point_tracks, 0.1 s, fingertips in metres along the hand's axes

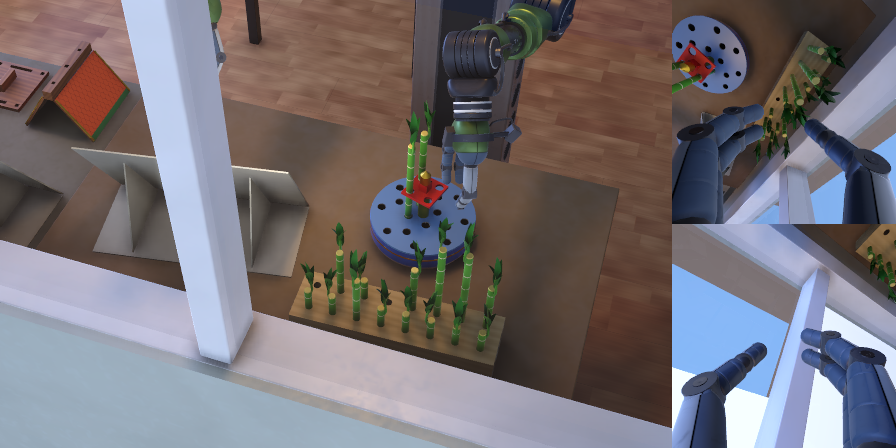R -240 -231 1587, -13 98 18, 94 7 35, 34, tips 0 -26 146, 12 25 147, -12 25 147. L 202 -60 1663, -8 68 73, 14 73 -67, 41, tips 0 30 146, 12 -28 147, -12 -28 147. Base. Camera 1602, -2 -65 -76
0: (192.3, 1.2, 1.566)
1: (167.1, 75.9, 1.578)
2: (200.8, 79.8, 1.596)
3 thumb: (0.000, -0.026, 0.146)
4 index: (0.012, 0.025, 0.147)
5 middle: (-0.012, 0.025, 0.147)
10: (469.5, 133.4, 1.576)
11: (460.6, 200.3, 1.643)
12: (452.6, 174.5, 1.683)
13 thumb: (0.000, 0.030, 0.146)
14 index: (0.012, -0.028, 0.147)
15 middle: (-0.012, -0.028, 0.147)
base: (0.000, 0.000, 0.000)

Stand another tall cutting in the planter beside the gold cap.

0: (192.3, 1.2, 1.566)
1: (167.2, 75.9, 1.578)
2: (200.8, 79.8, 1.596)
10: (475.1, 152.5, 1.556)
11: (460.8, 218.4, 1.624)
12: (453.6, 191.1, 1.664)
13 thumb: (0.000, 0.030, 0.145)
